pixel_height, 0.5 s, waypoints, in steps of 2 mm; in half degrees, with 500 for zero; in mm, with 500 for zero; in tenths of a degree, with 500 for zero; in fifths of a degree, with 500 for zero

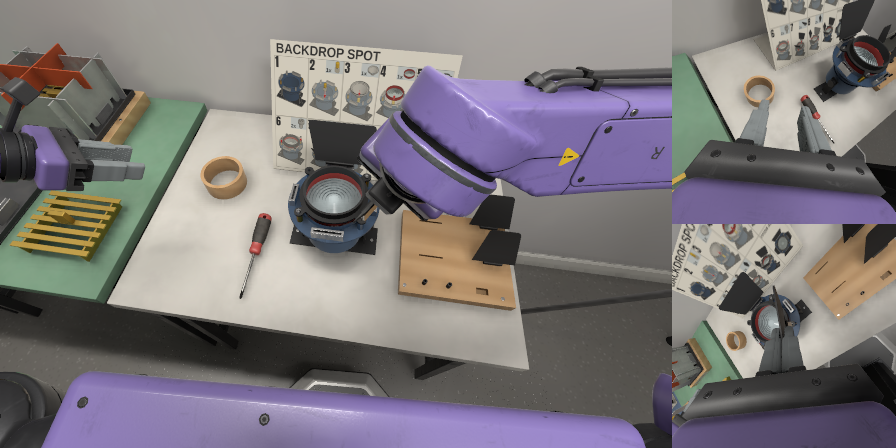R 73 320 256, 1 85 53, 73 35 -58, 5. L -349 402 364, 57 65 51, 66 0 -75, 42. Base. Head 4 59. Camera 1415, 0 86 52, 100 0 0

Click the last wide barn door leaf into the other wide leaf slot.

R350184545498548498495 L128161506500500500500 B500500500
